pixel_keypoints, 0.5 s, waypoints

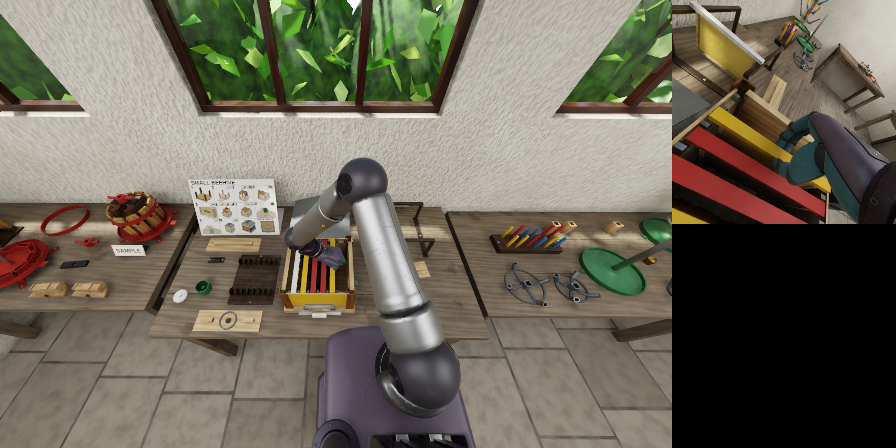R -14 155 894, 0 60 80, 100 -2 1, 15, tips 15 32 124, 23 63 125, 6 62 125, -10 42 56, -22 41 51. Base. Head 0 52. Camera 1759, 0 -61 -79

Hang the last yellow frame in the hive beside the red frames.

R495533512493558509498557509t500514496i499491497m499492497r500501499l500501500 B500500500
